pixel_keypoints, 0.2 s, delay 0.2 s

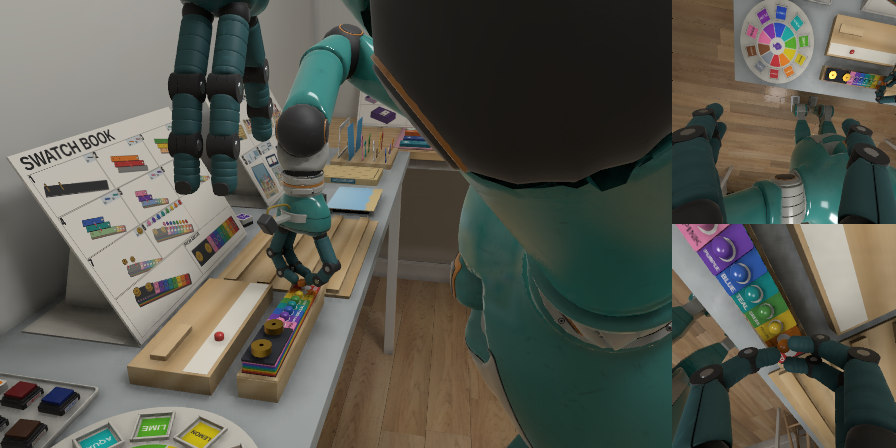R -48 90 819, -1 93 36, -79 -23 57, 4, tips 0 -12 130, 12 12 131, -12 7 130. L -71 -59 388, -1 93 36, 10 -36 93, 126, tips 0 75 145, 12 -74 147, -12 -74 147. Base. Camera 431, 0 -93 -36

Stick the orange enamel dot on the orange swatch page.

R467482502473593504463588500t500502498i500496498m500501500 L391122501425350500369418500 B500500500
